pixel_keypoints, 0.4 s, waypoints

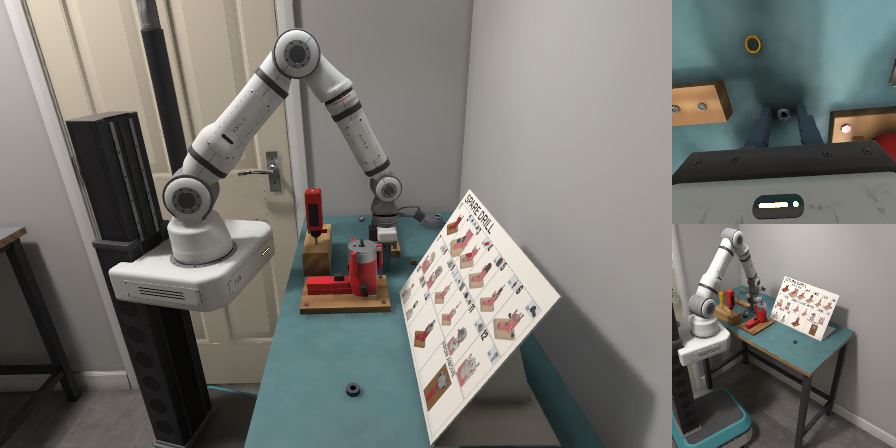R 136 109 1115, 5 92 39, -3 39 -92, 31. Camera 564, -5 -92 -39

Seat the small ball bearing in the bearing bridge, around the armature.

R548498500548554491549562509
